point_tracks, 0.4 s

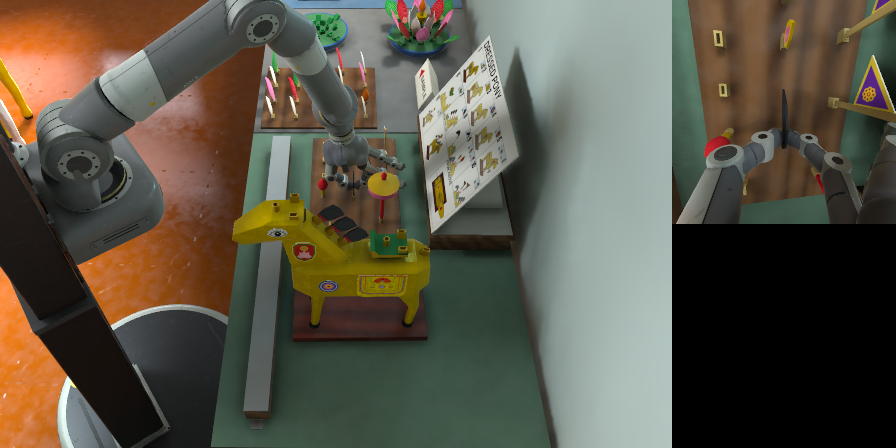R 45 -106 1655, 17 57 80, 99 -9 -14, 0, tips 0 -13 176, 30 125 157, 0 10 179, -30 124 157. Base. Camera 1266, -1 -63 -78
0: (345.1, 151.4, 1.559)
1: (348.4, 182.5, 1.657)
2: (356.1, 181.7, 1.654)
3: (0.000, -0.013, 0.176)
4: (0.030, 0.125, 0.157)
5: (0.000, 0.010, 0.179)
6: (-0.030, 0.124, 0.157)
base: (0.000, 0.000, 0.000)

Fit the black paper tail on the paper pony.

0: (345.1, 150.9, 1.558)
1: (348.4, 182.1, 1.656)
2: (356.1, 181.3, 1.653)
3: (0.000, 0.007, 0.165)
4: (0.030, 0.113, 0.166)
5: (0.000, -0.021, 0.160)
6: (-0.030, 0.113, 0.167)
